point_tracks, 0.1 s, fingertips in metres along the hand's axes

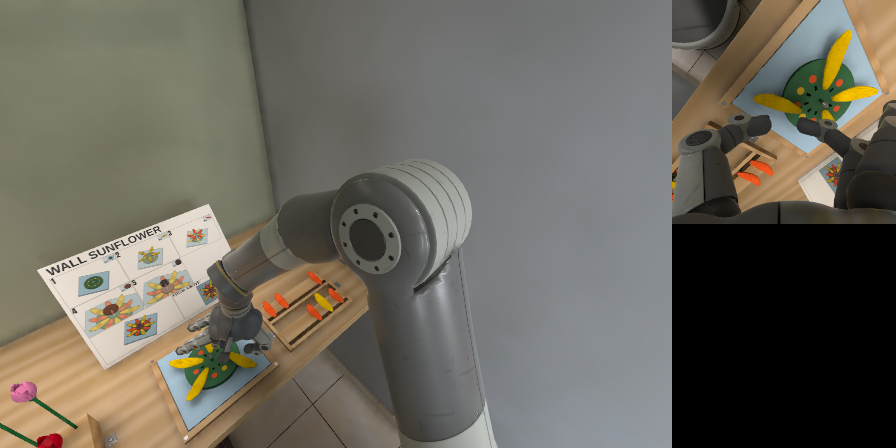R -248 316 708, -19 78 60, -98 -19 -7, 31, tips 0 -28 157, 30 125 157, 0 26 160, -30 125 157. Base. Camera 751, 0 -80 -60
0: (236.0, 320.7, 0.637)
1: (246.8, 349.4, 0.710)
2: (226.7, 346.2, 0.706)
3 thumb: (0.000, -0.028, 0.157)
4 index: (0.030, 0.125, 0.157)
5 middle: (0.000, 0.026, 0.160)
6 ring: (-0.030, 0.125, 0.157)
base: (0.000, 0.000, 0.000)

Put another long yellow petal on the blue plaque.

0: (239.9, 321.8, 0.637)
1: (244.6, 354.0, 0.702)
2: (229.1, 342.4, 0.714)
3 thumb: (0.000, -0.028, 0.158)
5 middle: (0.000, 0.025, 0.160)
6 ring: (-0.030, 0.124, 0.158)
